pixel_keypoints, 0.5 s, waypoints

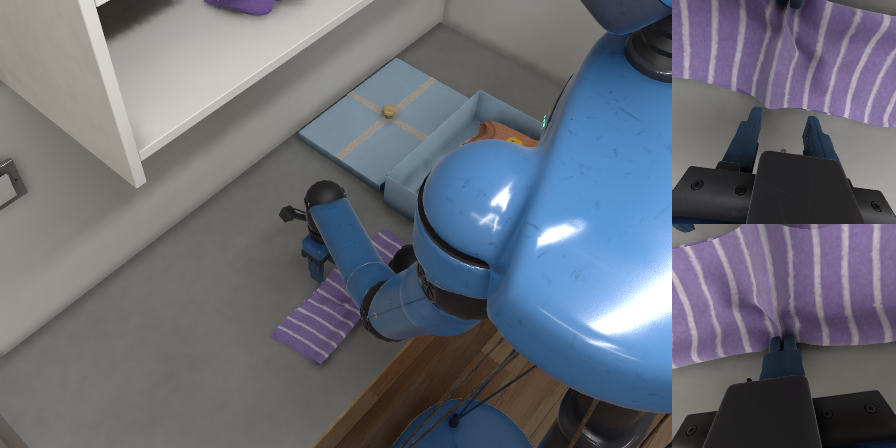R 82 169 1533, -26 41 88, 64 -60 47, 2. L -23 92 1537, -1 61 79, -62 62 -49, 46. Base. Camera 1333, 1 -61 -79

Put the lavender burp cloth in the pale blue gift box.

R556589501535620502539613500 L495509512485575511505546511 B500500500
